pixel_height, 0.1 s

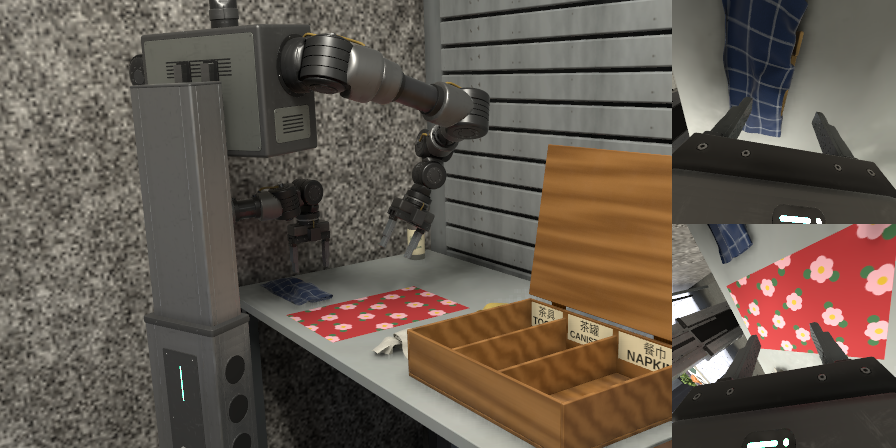R 129 489 1968, -46 87 -20, 79 50 35, 70. L -102 563 2124, 0 100 -1, 88 0 48, 84. Base. Camera 639, -1 21 98, 100 6 0

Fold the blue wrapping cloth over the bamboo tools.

R392248148501500498460 L308264076500500500460 B500500500
